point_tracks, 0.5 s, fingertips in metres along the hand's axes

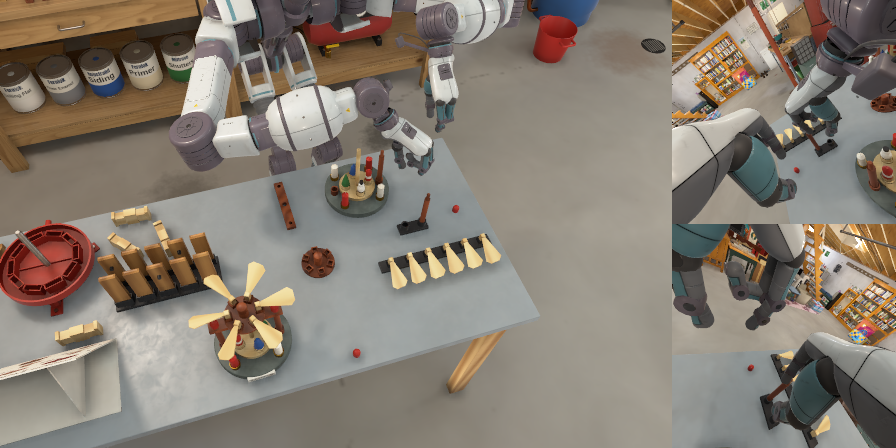R 208 -157 1417, 5 56 82, 89 36 -30, 19, tips 21 31 153, 22 86 155, 9 54 92. L 272 -287 1420, 1 60 80, -29 -77 57, 22, tips 21 -28 153, 22 -87 154, 9 -54 93. Base. Camera 1299, 0 -55 -83
0: (414.2, 134.9, 1.318)
1: (404.3, 163.5, 1.423)
2: (417.5, 168.1, 1.411)
3 thumb: (0.021, 0.031, 0.153)
4 index: (0.022, 0.086, 0.155)
5 middle: (0.009, 0.054, 0.092)
10: (440.8, 82.8, 1.323)
11: (430.9, 113.4, 1.432)
12: (437.1, 123.4, 1.407)
13 thumb: (0.021, -0.028, 0.153)
14 index: (0.022, -0.087, 0.154)
15 middle: (0.009, -0.054, 0.093)
base: (0.000, 0.000, 0.000)

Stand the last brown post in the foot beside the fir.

0: (433.0, 156.7, 1.305)
1: (421.7, 184.2, 1.409)
2: (435.3, 188.8, 1.397)
3 thumb: (0.021, 0.030, 0.153)
10: (440.7, 82.6, 1.323)
11: (430.9, 113.3, 1.431)
12: (437.0, 123.2, 1.407)
